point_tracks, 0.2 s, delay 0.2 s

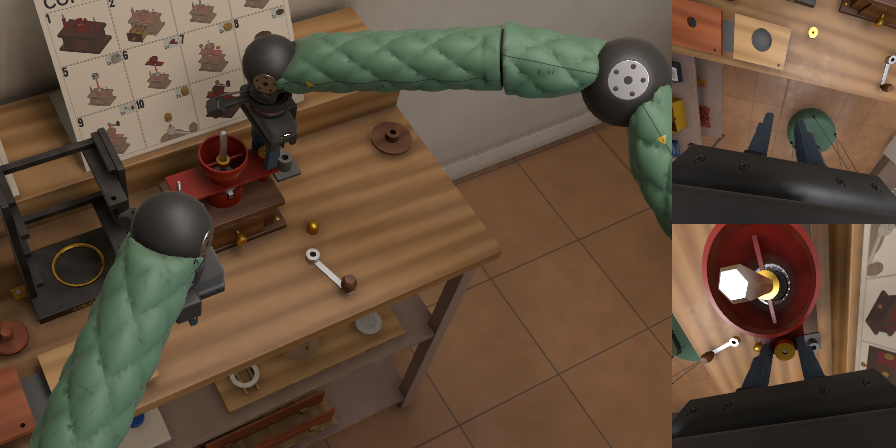R -120 -120 1449, -12 56 82, -51 -74 43, 34. L -205 125 1112, -13 56 82, 87 -33 36, 30. Camera 2065, 12 -56 -82
0: (267.6, 103.6, 1.351)
1: (271.3, 163.2, 1.437)
2: (256.1, 140.4, 1.461)
10: (173.5, 271.5, 1.014)
11: (193.6, 312.7, 1.121)
12: (157.4, 326.8, 1.103)

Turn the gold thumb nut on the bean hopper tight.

0: (268.3, 103.3, 1.352)
1: (279.8, 154.7, 1.451)
2: (248.2, 148.5, 1.450)
10: (174.1, 270.6, 1.015)
11: (194.2, 311.8, 1.122)
12: (158.0, 325.9, 1.104)
